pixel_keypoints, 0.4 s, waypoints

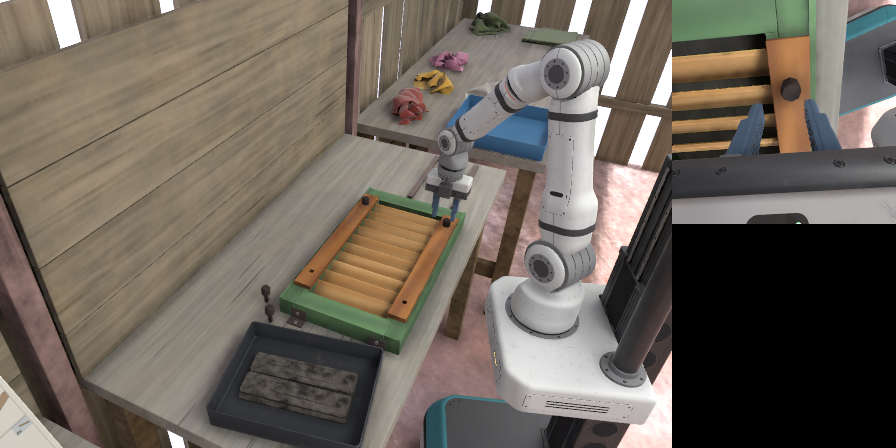R 294 -27 1467, -2 81 58, 90 26 -34, 40. Base. Camera 1733, 2 -81 -58

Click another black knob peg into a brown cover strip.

R561444452547499454568507454 B500500500
